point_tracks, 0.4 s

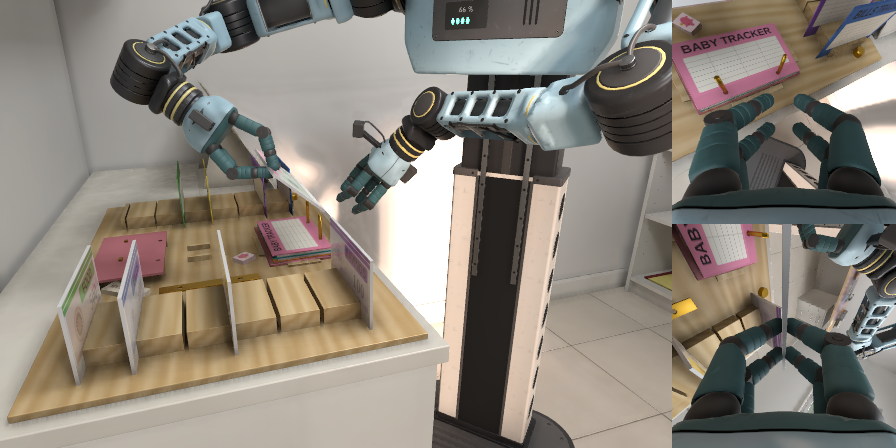R -99 -84 694, 80 59 15, 60 -80 -8, 0, tips 19 -6 130, 19 7 130, -19 6 131, -19 -7 130. L 30 -51 875, -61 57 55, 20 -57 80, 19, tips 19 18 131, 19 -18 131, -19 -18 131, -19 18 131. Base. Camera 1140, -2 -94 -34
0: (199.8, 115.8, 0.676)
1: (263.9, 171.5, 0.695)
2: (271.9, 160.6, 0.693)
3: (0.019, -0.006, 0.130)
4: (0.019, 0.007, 0.130)
5: (-0.019, 0.006, 0.131)
6: (-0.019, -0.007, 0.130)
10: (394.8, 153.8, 0.809)
11: (353.0, 190.3, 0.891)
12: (349.3, 201.3, 0.859)
13: (0.019, 0.018, 0.131)
14: (0.019, -0.018, 0.131)
15: (-0.019, -0.018, 0.131)
16: (-0.019, 0.018, 0.131)
base: (0.000, 0.000, 0.000)

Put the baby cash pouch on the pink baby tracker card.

0: (196.9, 149.6, 0.747)
1: (267.9, 178.2, 0.761)
2: (271.4, 166.2, 0.756)
3: (0.019, 0.027, 0.104)
4: (0.019, -0.037, 0.083)
5: (-0.019, -0.040, 0.082)
6: (-0.019, 0.038, 0.083)
10: (394.7, 153.8, 0.809)
11: (353.0, 190.2, 0.891)
12: (349.3, 201.3, 0.859)
14: (0.019, -0.018, 0.130)
15: (-0.019, -0.018, 0.130)
16: (-0.019, 0.018, 0.130)
